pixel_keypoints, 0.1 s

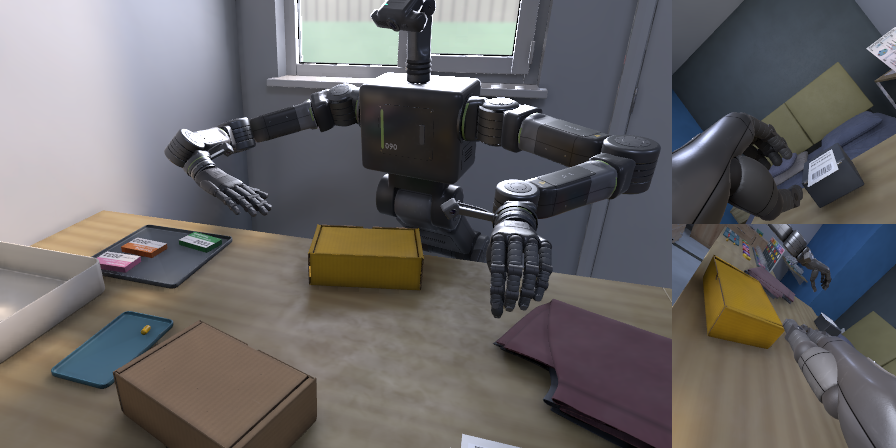R -216 -4 1091, 27 95 18, 73 -7 -68, 29, tips 55 104 74, 26 143 98, 4 153 102, -18 145 97, -40 123 85. L 216 104 634, -22 91 -35, 21 40 89, 31, tips 15 -24 125, 21 -70 125, 4 -70 125, -13 -71 121, -28 -72 109. Base. Camera 1321, 0 -92 -40

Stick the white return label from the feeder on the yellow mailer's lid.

R389420500398497502412495498t500500500i500502497m500500500r500500500 L668532478657666481661653473t500500500i500500500m500501500r500500500l500500500 B500500500
